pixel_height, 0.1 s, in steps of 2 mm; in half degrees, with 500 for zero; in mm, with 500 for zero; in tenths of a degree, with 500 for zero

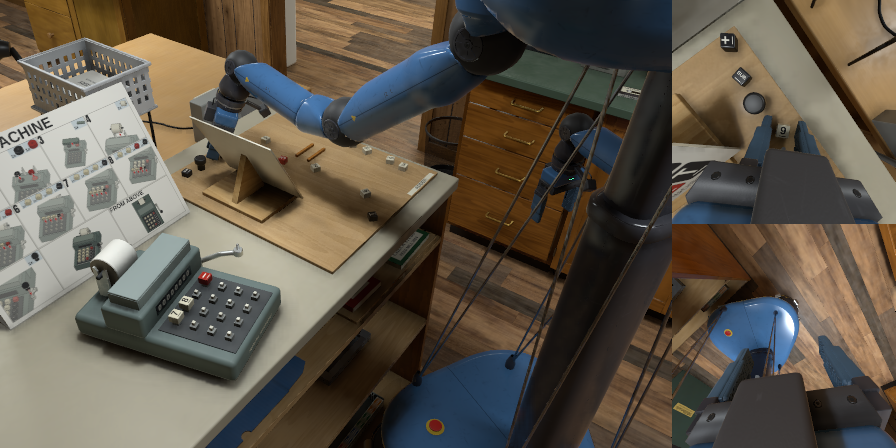R 551 865 1170, 0 100 0, 88 0 47, 94. L -278 761 1249, -37 93 -5, -15 0 99, 34. Base. Camera 1636, 2 62 79, 100 -3 0

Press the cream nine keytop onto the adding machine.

R551209385 L213151434500500500500 B500500500
